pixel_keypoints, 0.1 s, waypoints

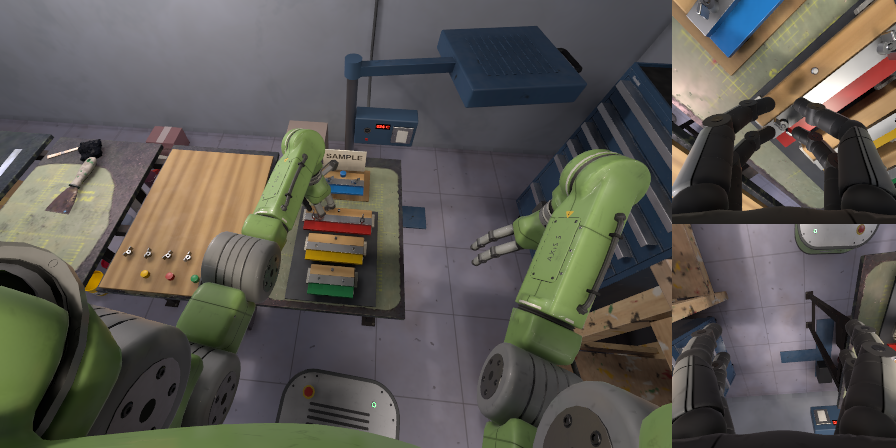R 374 74 635, 0 53 85, -99 -14 9, 126, tips 18 -74 147, 18 74 147, -18 74 147, -18 -74 147. L -53 -47 875, 7 47 88, 68 62 -39, 19, tips 19 18 146, 18 -17 147, -18 -17 147, -18 17 147. Base. Camera 782, 0 -53 -85

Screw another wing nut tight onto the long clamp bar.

R707507500 L475441511486478516472472508t500500500i500500500m500500500r500500500 B500500500
